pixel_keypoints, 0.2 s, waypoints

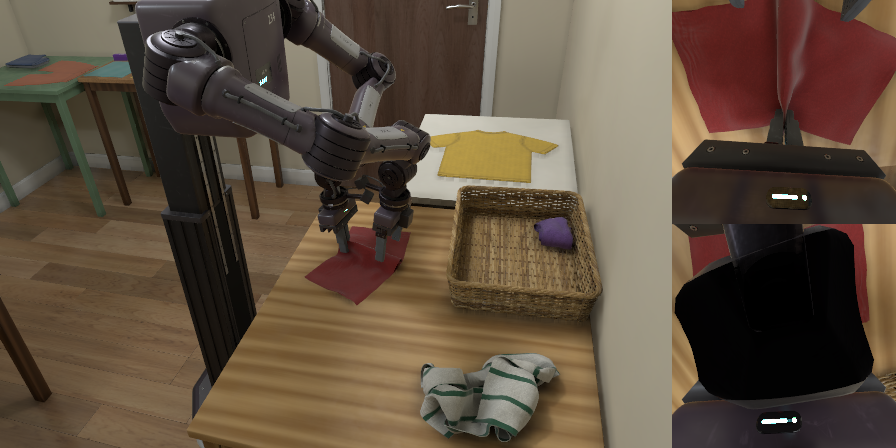R 125 52 1297, -4 80 60, 49 -51 71, 82. L 23 56 1366, 19 86 48, -48 51 -72, 3. Base. Camera 820, -8 -84 -54

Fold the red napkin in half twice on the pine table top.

R556471501 L499470500507534502509529498
